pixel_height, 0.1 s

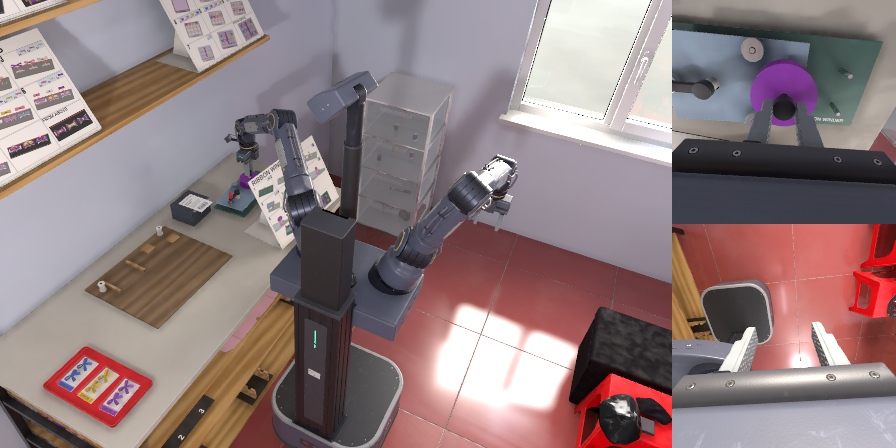R 553 1135 1389, 0 100 0, 89 0 -46, 62. L -321 1335 1939, 0 100 0, 39 0 92, 25. Base. Camera 1441, 3 64 77, 100 -4 0

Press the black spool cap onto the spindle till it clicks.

R486222306 L248170106500500500491 B500500500
